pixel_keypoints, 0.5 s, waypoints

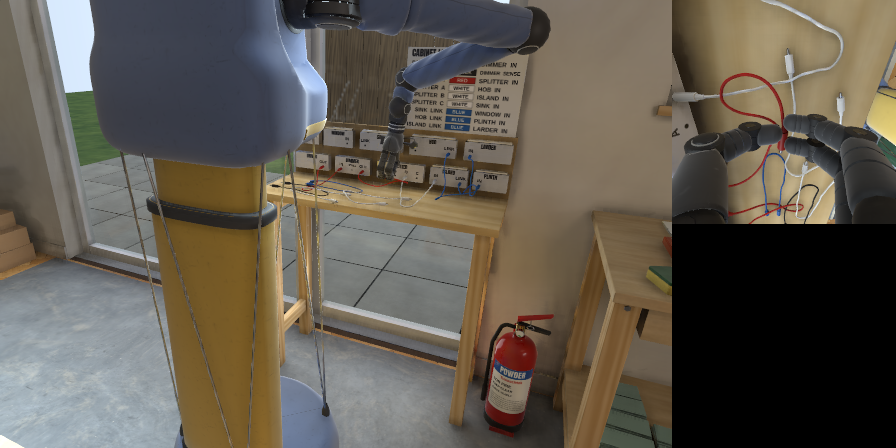R 196 -172 1668, -11 91 40, -43 32 -85, 1, tips 0 -14 159, 15 9 160, -15 12 160. Camera 1377, 1 -93 -37

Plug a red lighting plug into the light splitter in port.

R549384520546428519544429527t500514491i500490494m500488493
